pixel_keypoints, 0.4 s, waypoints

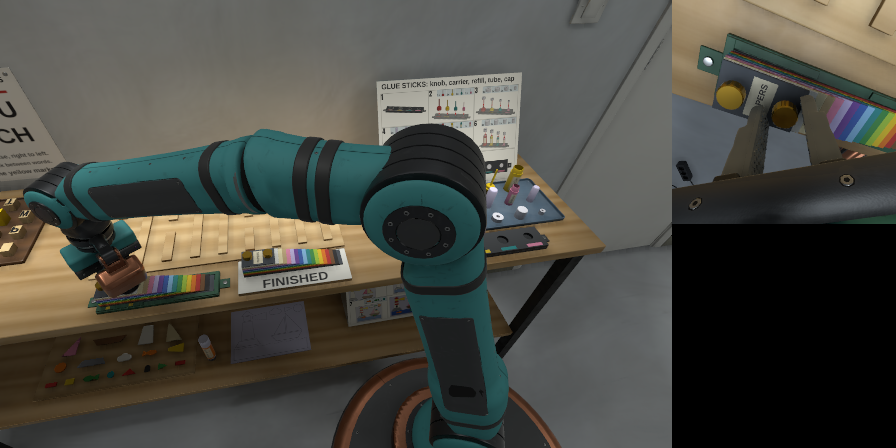R -429 113 727, -3 70 71, 70 -49 51, 29. Camera 1448, 2 -70 -71

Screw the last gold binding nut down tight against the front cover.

R261522501280590504295574497
